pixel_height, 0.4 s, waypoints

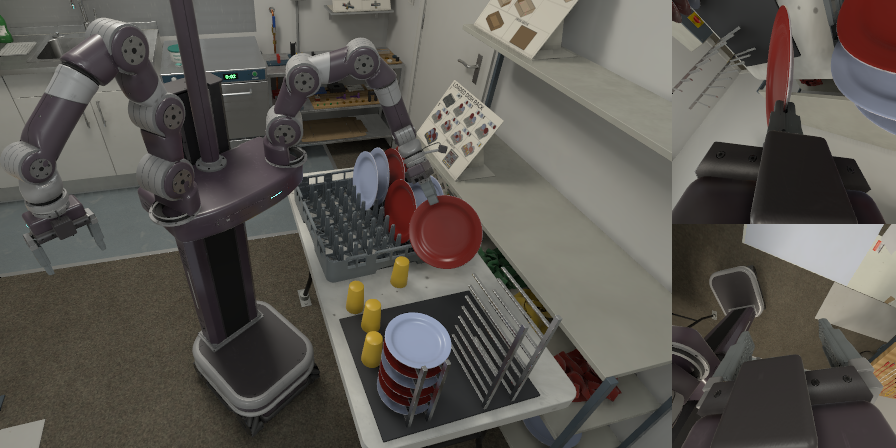R -529 643 644, -1 100 0, -70 -1 -72, 94. L 325 798 1068, 45 73 -52, 42 34 84, 4. Base. Camera 1083, 2 65 76, 100 -3 0

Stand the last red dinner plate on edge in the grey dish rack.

R074253440 L408171335531542487496 B500500500
